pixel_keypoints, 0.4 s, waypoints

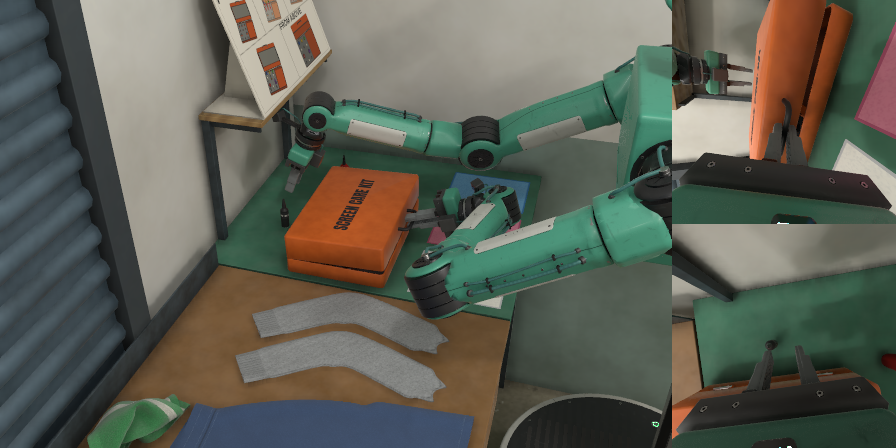R -103 -100 1757, -31 72 62, 30 -54 79, 33. L 173 -7 1658, -88 14 46, 35 84 42, 8. Base. Camera 999, -3 -83 -55

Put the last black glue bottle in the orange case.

R465394491447461492454444492 L625483500575499499573488501 B500500500
